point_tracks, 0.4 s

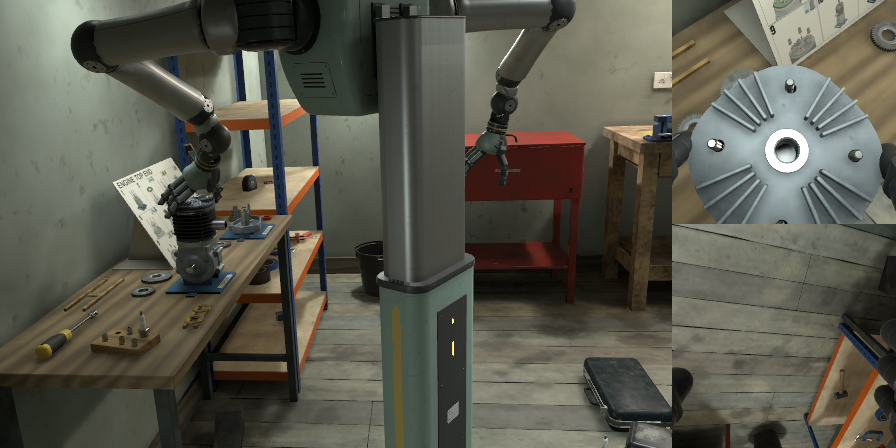R 438 -137 1870, -18 90 39, -97 -11 -21, 117, tips 0 -68 145, 23 67 147, 0 67 147, -23 67 147. L -375 -57 1634, -38 62 69, 78 -19 60, 110, tips 0 66 145, 23 -77 145, 0 -61 147, -23 -78 145. Base. Camera 596, -5 -96 -27
0: (492.1, 139.4, 1.823)
1: (501.7, 180.3, 1.885)
2: (459.6, 174.7, 1.856)
3: (0.000, -0.068, 0.145)
4: (0.023, 0.067, 0.147)
5: (0.000, 0.067, 0.147)
6: (-0.023, 0.067, 0.147)
10: (202.7, 170.4, 1.551)
11: (214.5, 197.3, 1.673)
12: (169.0, 205.6, 1.596)
13: (0.000, 0.066, 0.145)
14: (0.023, -0.077, 0.145)
15: (0.000, -0.061, 0.147)
16: (-0.023, -0.078, 0.145)
base: (0.000, 0.000, 0.000)

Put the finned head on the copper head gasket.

0: (492.2, 139.4, 1.823)
1: (501.9, 180.3, 1.885)
2: (459.6, 174.7, 1.855)
3: (0.000, -0.069, 0.145)
4: (0.023, 0.066, 0.147)
6: (-0.023, 0.066, 0.147)
10: (203.1, 170.6, 1.552)
11: (216.3, 197.2, 1.676)
12: (167.4, 206.1, 1.593)
13: (0.000, 0.072, 0.145)
14: (0.023, -0.081, 0.143)
15: (0.000, -0.068, 0.146)
16: (-0.023, -0.082, 0.143)
